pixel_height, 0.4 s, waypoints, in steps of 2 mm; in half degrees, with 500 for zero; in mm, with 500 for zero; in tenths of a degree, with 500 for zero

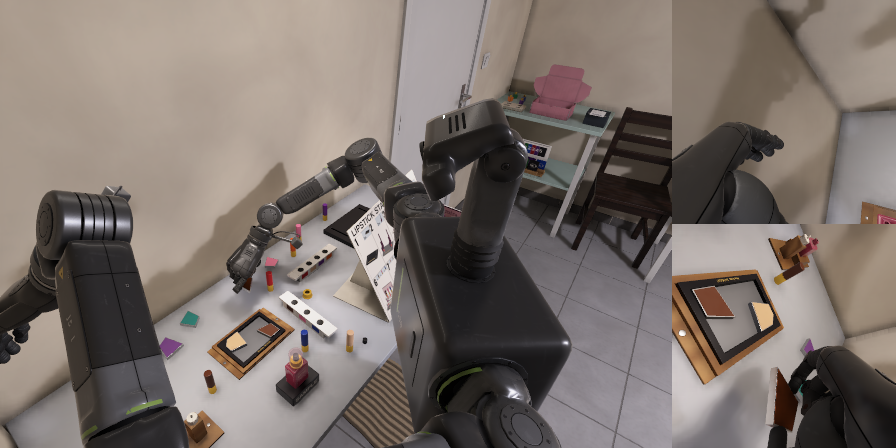R -259 804 825, -31 94 14, -35 2 -94, 21, tips 17 22 106, 17 71 108, 6 45 62, -10 42 56, -22 42 51. L -362 435 341, 0 100 0, 100 0 4, 96, tips 15 12 123, 21 -106 124, 4 -106 125, -13 -107 122, -28 -104 102. Base. Camera 1732, 1 58 81, 100 -1 0

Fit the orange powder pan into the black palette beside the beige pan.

R240300463498438500485t501506499i501493498m500500500r500500500l500500500 L061338649 B500500500
